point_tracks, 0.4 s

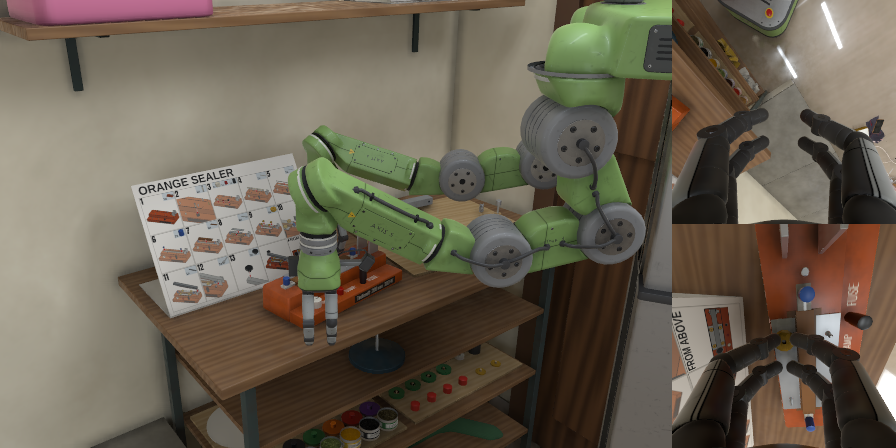R -25 62 1490, 1 92 39, 65 29 -70, 9, tips 18 -10 145, 18 14 146, -18 10 145, -18 -10 145. L -27 177 1068, 1 93 38, 4 38 -92, 35, tips 18 25 147, 18 -25 147, -18 -25 147, -18 25 147. Base. Camera 716, -1 -92 -38
0: (323.3, 201.8, 1.444)
1: (320.3, 247.4, 1.501)
2: (328.2, 251.3, 1.480)
3: (0.018, -0.010, 0.145)
4: (0.018, 0.014, 0.146)
5: (-0.018, 0.010, 0.145)
6: (-0.018, -0.010, 0.145)
10: (317.9, 263.9, 1.022)
11: (319.4, 336.7, 1.043)
12: (318.9, 319.5, 1.093)
13: (0.018, 0.025, 0.147)
14: (0.018, -0.025, 0.147)
15: (-0.018, -0.025, 0.147)
16: (-0.018, 0.025, 0.147)
base: (0.000, 0.000, 0.000)

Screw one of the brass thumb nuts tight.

0: (321.6, 201.4, 1.457)
1: (324.0, 246.6, 1.514)
2: (321.0, 250.8, 1.492)
3: (0.018, -0.012, 0.146)
4: (0.018, 0.010, 0.145)
5: (-0.018, 0.009, 0.145)
6: (-0.018, -0.009, 0.145)
10: (317.1, 264.3, 1.022)
11: (318.7, 337.2, 1.043)
12: (318.3, 319.8, 1.094)
13: (0.018, 0.026, 0.147)
14: (0.018, -0.026, 0.147)
15: (-0.018, -0.026, 0.147)
16: (-0.018, 0.026, 0.147)
